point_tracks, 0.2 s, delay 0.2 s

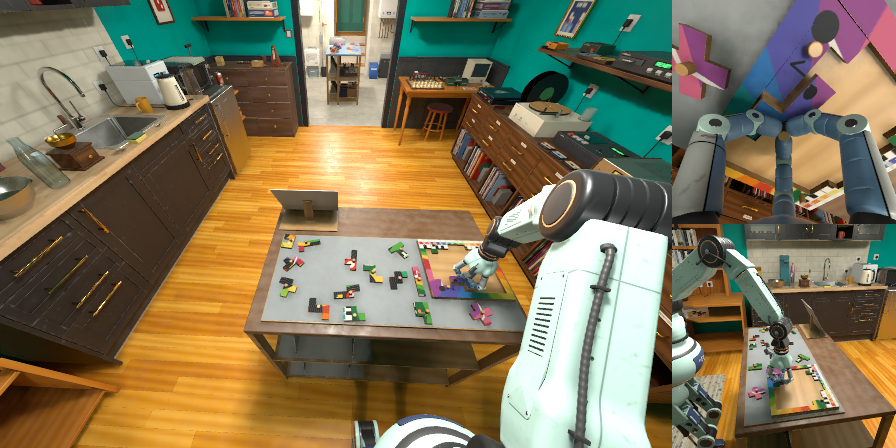R 469 198 800, 0 70 71, -12 -71 70, 7, tips 0 -11 131, 10 5 132, -10 6 131. Base. Camera 1563, 0 -70 -72
0: (482.2, 258.8, 0.714)
1: (468.4, 281.8, 0.791)
2: (464.5, 275.2, 0.809)
3: (0.000, -0.011, 0.131)
4: (0.010, 0.005, 0.132)
5: (-0.010, 0.006, 0.131)
base: (0.000, 0.000, 0.000)

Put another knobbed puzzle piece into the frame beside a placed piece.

0: (481.0, 261.0, 0.719)
1: (467.0, 282.4, 0.799)
2: (464.1, 277.4, 0.812)
3: (0.000, -0.002, 0.124)
4: (-0.004, -0.003, 0.120)
5: (0.003, -0.002, 0.120)
